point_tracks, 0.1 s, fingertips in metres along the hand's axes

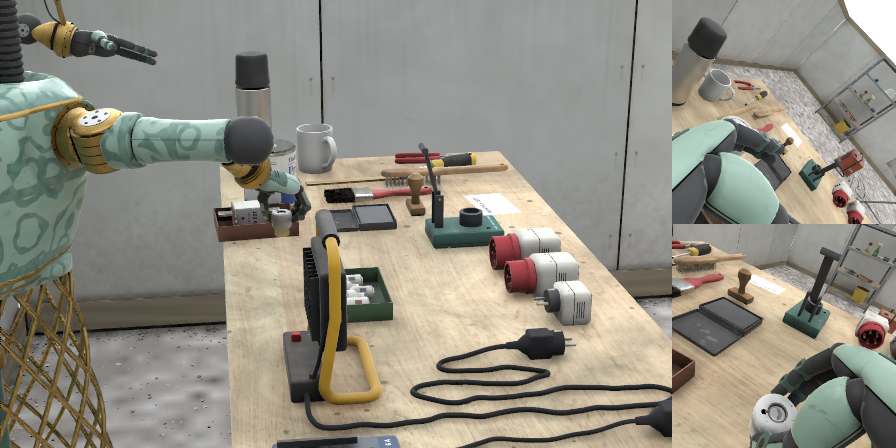R -94 -17 1942, -6 71 70, 98 -8 17, 30, tips 13 17 104, 18 59 105, 3 60 105. L -366 -309 2011, 77 30 -56, -57 -4 -82, 81, tips 13 10 103, 18 -89 104, 3 -89 105. Camera 718, -2 -94 -33
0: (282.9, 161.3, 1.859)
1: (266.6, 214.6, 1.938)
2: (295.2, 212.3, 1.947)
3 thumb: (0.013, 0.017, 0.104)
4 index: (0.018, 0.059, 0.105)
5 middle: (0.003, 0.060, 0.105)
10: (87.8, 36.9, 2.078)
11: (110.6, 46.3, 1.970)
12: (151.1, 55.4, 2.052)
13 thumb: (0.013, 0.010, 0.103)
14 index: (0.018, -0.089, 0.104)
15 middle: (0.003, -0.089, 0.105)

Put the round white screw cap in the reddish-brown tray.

0: (279.4, 149.8, 1.897)
1: (267.8, 202.2, 1.978)
2: (287.4, 200.6, 1.984)
3 thumb: (0.014, 0.031, 0.102)
4 index: (0.017, 0.050, 0.102)
5 middle: (0.003, 0.054, 0.103)
10: (88.2, 37.1, 2.079)
11: (111.0, 46.4, 1.971)
12: (151.5, 55.6, 2.054)
